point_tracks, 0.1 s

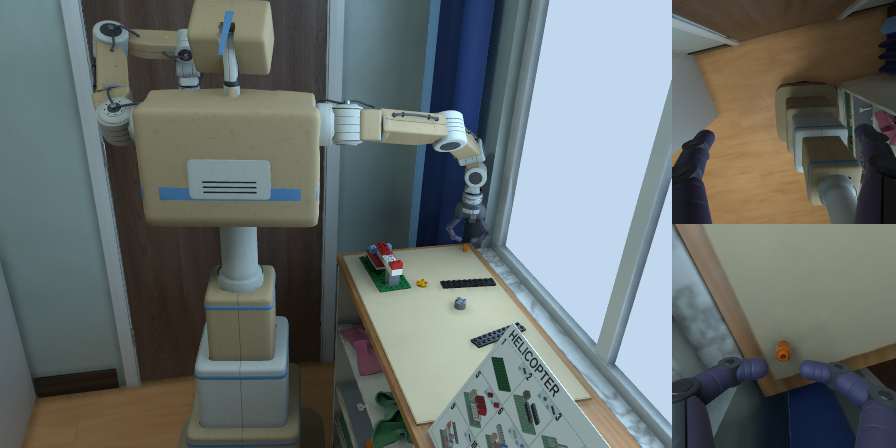R 412 59 1954, -3 89 46, -98 -11 14, 25, tips 0 -21 130, 0 21 130. L -442 -255 1913, -3 89 46, 100 1 5, 126, tips 0 75 146, 0 -74 147. Base. Camera 1857, 3 -88 -46
0: (469.8, 207.6, 1.899)
1: (472.1, 242.4, 1.951)
2: (457.6, 240.8, 1.957)
3: (0.000, -0.021, 0.130)
4: (0.000, 0.021, 0.130)
10: (189.7, 103.3, 1.857)
11: (216.6, 141.2, 1.916)
12: (169.0, 140.7, 1.909)
13: (0.000, 0.075, 0.146)
14: (0.000, -0.074, 0.147)
base: (0.000, 0.000, 0.000)

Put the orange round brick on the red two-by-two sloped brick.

0: (469.3, 212.5, 1.905)
1: (471.7, 247.1, 1.957)
2: (457.2, 245.5, 1.963)
10: (189.7, 103.3, 1.857)
11: (216.6, 141.2, 1.916)
12: (169.1, 140.7, 1.909)
